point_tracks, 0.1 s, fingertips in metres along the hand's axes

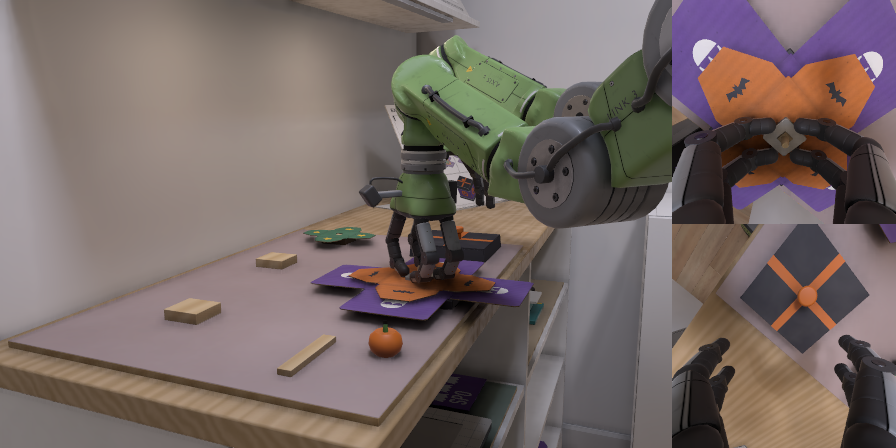R 216 -39 1161, 2 98 18, -94 8 -32, 122, tips 18 -69 147, 18 70 147, -18 69 147, -18 -69 147. L 118 76 861, 1 98 19, -35 -18 92, 17, tips 19 17 130, 18 -16 130, -18 -13 131, -18 15 131. Base. Camera 1124, -2 -98 -18
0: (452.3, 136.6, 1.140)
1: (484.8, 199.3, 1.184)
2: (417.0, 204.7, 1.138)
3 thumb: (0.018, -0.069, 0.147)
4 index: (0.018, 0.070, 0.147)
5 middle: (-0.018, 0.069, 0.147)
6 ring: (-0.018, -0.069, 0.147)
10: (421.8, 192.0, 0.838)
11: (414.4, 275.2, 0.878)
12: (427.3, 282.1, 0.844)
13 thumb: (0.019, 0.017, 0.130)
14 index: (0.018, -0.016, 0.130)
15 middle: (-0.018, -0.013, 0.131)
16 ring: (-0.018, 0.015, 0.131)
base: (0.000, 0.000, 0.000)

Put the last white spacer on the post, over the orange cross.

0: (450.4, 136.6, 1.140)
1: (482.9, 199.3, 1.185)
2: (415.1, 204.6, 1.139)
4 index: (0.018, 0.069, 0.146)
5 middle: (-0.018, 0.069, 0.146)
6 ring: (-0.018, -0.069, 0.146)
10: (421.8, 192.0, 0.838)
11: (417.0, 276.5, 0.871)
12: (424.7, 280.6, 0.851)
13 thumb: (0.019, 0.015, 0.129)
14 index: (0.018, -0.013, 0.129)
15 middle: (-0.018, -0.011, 0.130)
16 ring: (-0.018, 0.011, 0.129)
